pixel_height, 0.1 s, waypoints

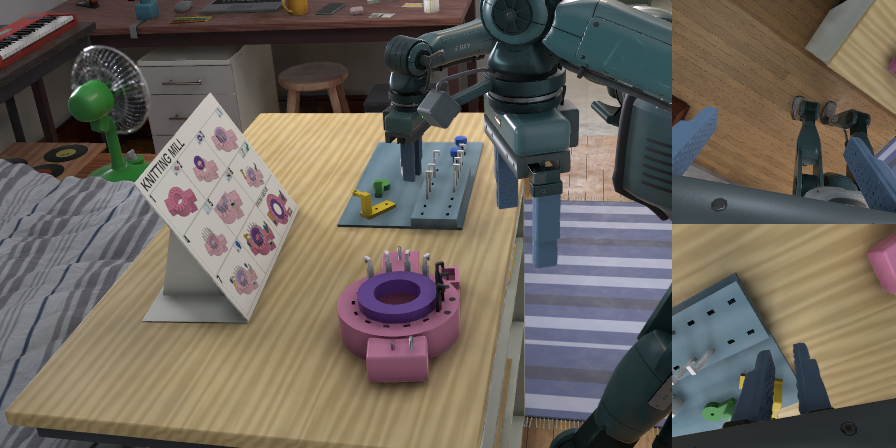R 69 669 1466, -3 100 0, -46 -1 -89, 18. L 138 413 766, 0 100 0, -11 0 99, 110. Base. Camera 800, -5 46 89, 100 10 0

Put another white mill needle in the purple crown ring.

R420158131501488499500 L523221387 B500500500
